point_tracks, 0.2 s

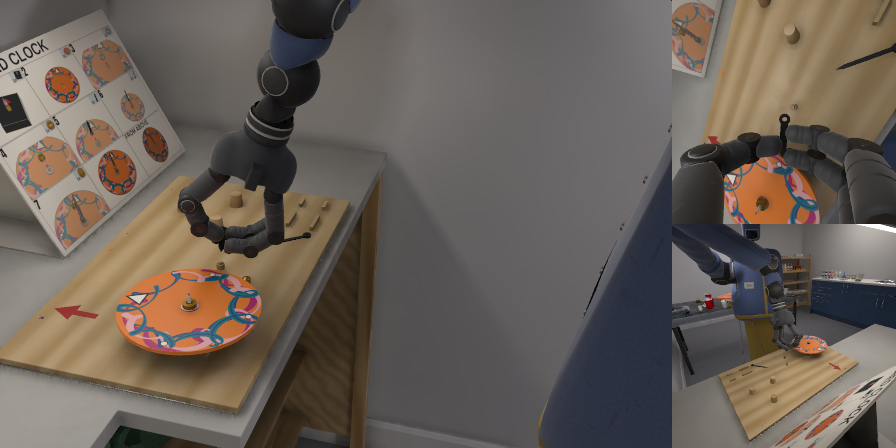R -156 25 1082, -38 78 50, 93 28 25, 2, tips 0 -14 158, 15 11 160, -15 11 159. Base. Camera 631, 3 -87 -49
0: (249.7, 170.5, 1.022)
1: (214.1, 238.8, 1.079)
2: (229.5, 243.2, 1.085)
3: (0.000, -0.014, 0.158)
4: (0.015, 0.011, 0.160)
5: (-0.015, 0.011, 0.159)
base: (0.000, 0.000, 0.000)

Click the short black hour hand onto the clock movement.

0: (245.1, 168.7, 1.001)
1: (207.2, 236.5, 1.060)
2: (220.3, 243.3, 1.061)
3: (0.000, -0.011, 0.157)
4: (0.015, 0.008, 0.159)
5: (-0.015, 0.009, 0.158)
